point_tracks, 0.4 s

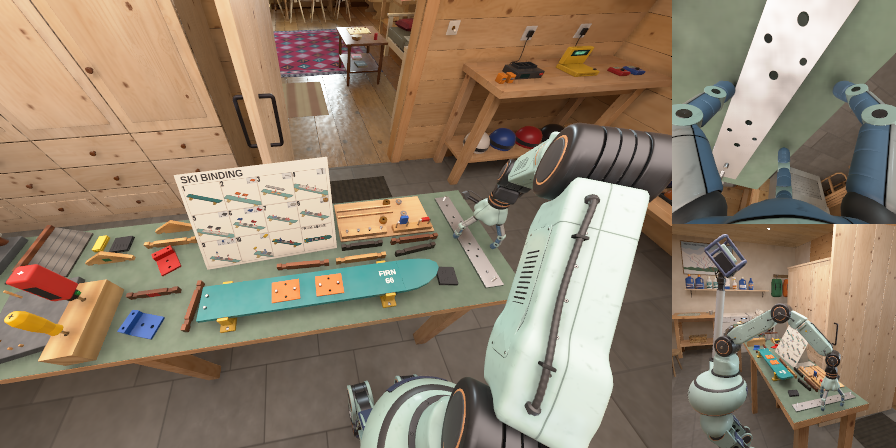R 485 30 817, 1 63 78, 99 -12 9, 119, tips 0 -67 146, 58 34 147, -58 34 147. Base. Head -9 52. Camera 678, 0 -62 -78
0: (491.6, 208.5, 0.723)
1: (455.2, 234.2, 0.811)
2: (492.3, 229.1, 0.823)
3: (0.000, -0.067, 0.146)
4: (0.058, 0.034, 0.147)
5: (-0.058, 0.034, 0.147)
base: (0.000, 0.000, 0.000)
head: (-0.150, 0.901)

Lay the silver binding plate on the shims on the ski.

0: (491.3, 208.6, 0.724)
1: (456.3, 234.2, 0.812)
2: (490.9, 229.4, 0.824)
4: (0.051, 0.030, 0.147)
5: (-0.052, 0.030, 0.147)
